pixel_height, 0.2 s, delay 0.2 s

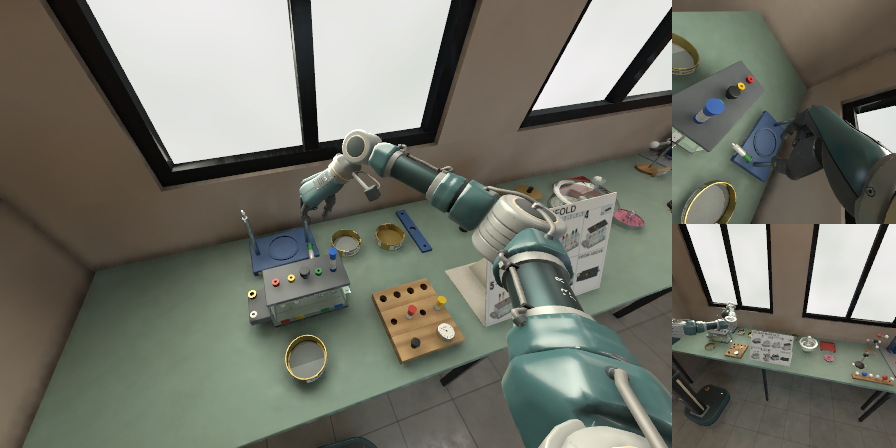R -54 468 484, -11 97 23, -92 -1 -38, 18, tips 15 24 125, 16 69 125, 6 43 74, -10 40 66, -21 39 59. Base. Head -12 46. Camera 702, 0 72 69, 100 0 0

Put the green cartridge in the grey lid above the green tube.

R309231147500500500501t500500500i500500500m500500499r500500500l500500500 B500500500
